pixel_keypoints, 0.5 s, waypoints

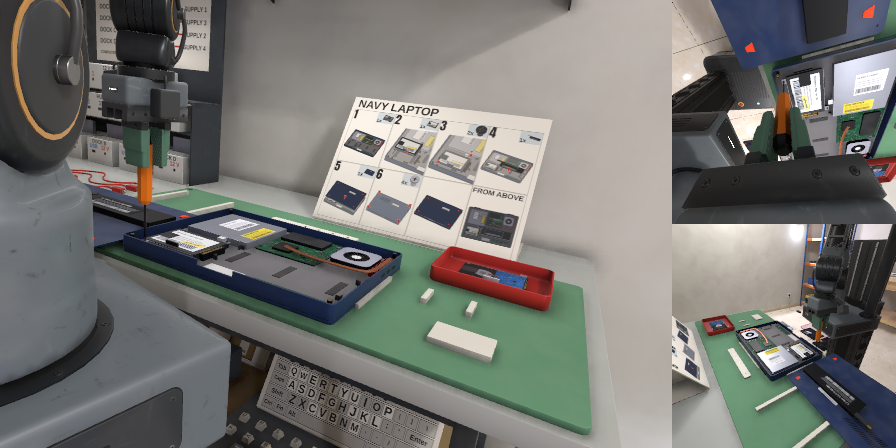R -261 -93 620, -12 96 27, 51 -18 84, 18. Base. Camera 257, 12 -96 -27

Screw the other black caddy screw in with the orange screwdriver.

R309265499298400517321402483
